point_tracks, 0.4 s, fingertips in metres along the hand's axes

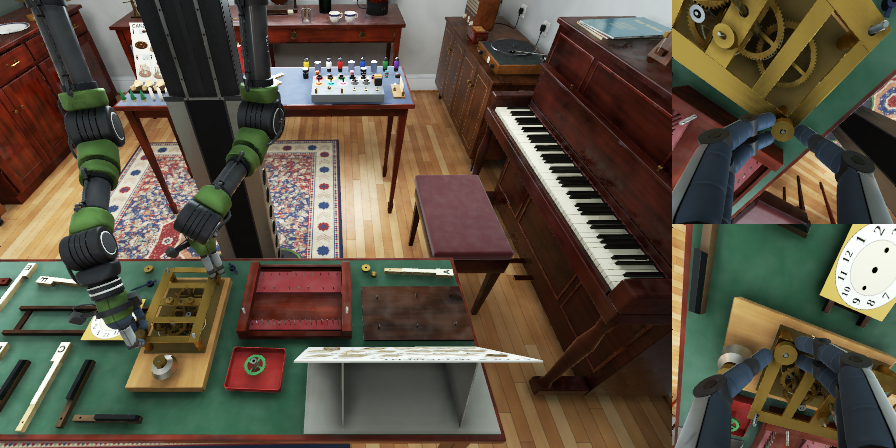R -451 251 812, 1 71 71, -44 -63 64, 25, tips 0 -21 146, 12 21 147, -12 20 147. L -329 114 947, 1 71 71, -57 -58 59, 21, tips 0 20 145, 12 -17 146, -12 -18 147. Base. Camera 1655, -1 -71 -71
0: (114.0, 304.2, 0.728)
1: (138.5, 341.1, 0.798)
2: (136.8, 324.9, 0.827)
3 thumb: (0.000, -0.021, 0.146)
4 index: (0.012, 0.021, 0.147)
5 middle: (-0.012, 0.020, 0.147)
10: (199.2, 235.1, 0.862)
11: (208.9, 260.9, 0.959)
12: (214.5, 270.9, 0.935)
13 thumb: (0.000, 0.020, 0.145)
14 index: (0.012, -0.017, 0.146)
15 middle: (-0.012, -0.018, 0.147)
base: (0.000, 0.000, 0.000)

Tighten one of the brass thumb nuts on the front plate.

0: (114.2, 303.9, 0.728)
1: (143.8, 337.6, 0.804)
2: (131.9, 327.4, 0.822)
3 thumb: (0.000, -0.021, 0.145)
4 index: (0.012, 0.020, 0.147)
10: (198.7, 235.4, 0.861)
11: (205.3, 263.4, 0.953)
12: (217.4, 268.8, 0.939)
14 index: (0.012, -0.017, 0.147)
15 middle: (-0.012, -0.017, 0.147)
